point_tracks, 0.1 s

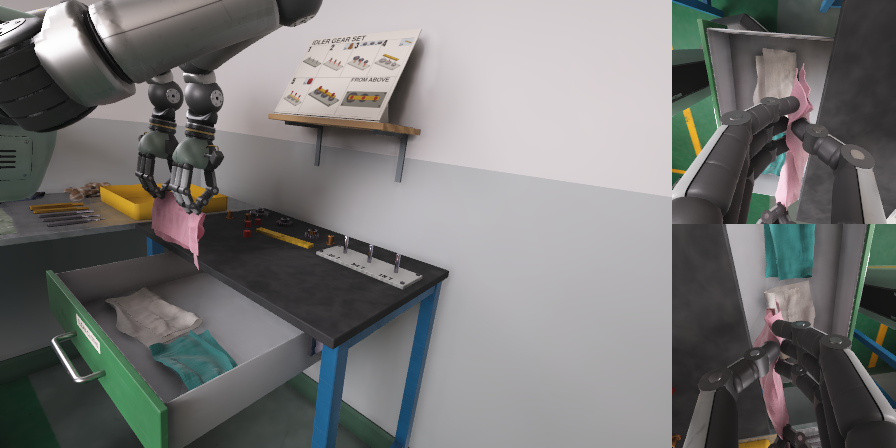R -317 -39 761, -18 97 16, -61 2 -79, 0, tips 0 -13 143, 23 -2 144, 0 4 148, -23 -5 144. L -451 -82 866, -19 97 17, 62 -1 78, 0, tips 0 16 143, 23 5 144, 0 -1 147, -23 5 144. Base. Camera 1153, 11 -96 -25
0: (197.1, 150.3, 0.741)
1: (195.0, 205.2, 0.769)
2: (186.4, 204.9, 0.753)
3: (0.000, -0.013, 0.143)
4: (0.023, -0.002, 0.144)
5: (0.000, 0.004, 0.148)
6: (-0.023, -0.005, 0.144)
10: (160.1, 142.0, 0.846)
11: (158.9, 190.5, 0.874)
12: (150.7, 190.0, 0.858)
13: (0.000, 0.016, 0.143)
14: (0.023, 0.005, 0.144)
15: (0.000, -0.001, 0.147)
16: (-0.023, 0.005, 0.144)
base: (0.000, 0.000, 0.000)

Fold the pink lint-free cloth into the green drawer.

0: (189.3, 152.2, 0.732)
1: (186.8, 207.8, 0.758)
2: (178.0, 207.5, 0.743)
3: (0.000, -0.006, 0.140)
4: (0.023, -0.001, 0.144)
5: (0.000, -0.005, 0.144)
10: (152.7, 143.6, 0.838)
11: (151.1, 192.5, 0.864)
12: (142.4, 191.9, 0.848)
13: (0.000, 0.012, 0.141)
14: (0.023, 0.004, 0.144)
15: (0.000, 0.005, 0.144)
